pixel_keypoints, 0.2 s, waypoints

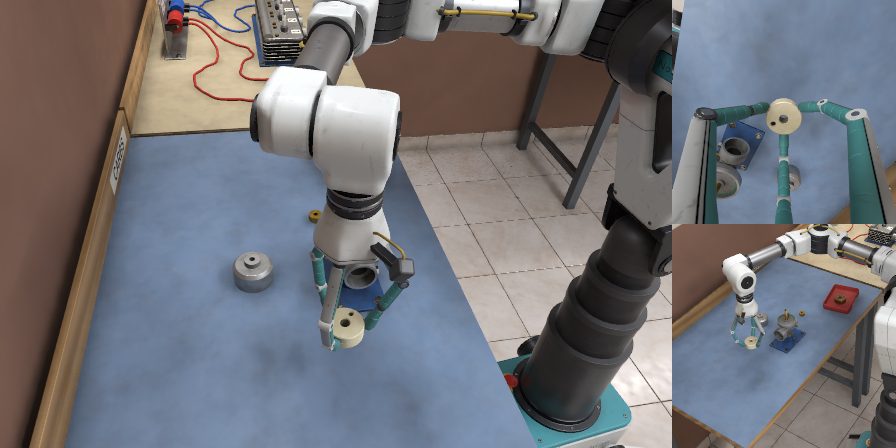R 11 132 686, -4 76 65, -99 5 -12, 47, tips 0 -30 199, 26 15 199, -26 15 199. Camera 647, 4 -75 -66

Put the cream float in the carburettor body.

R519456479532559488494573477t500507499i490495498m510494497
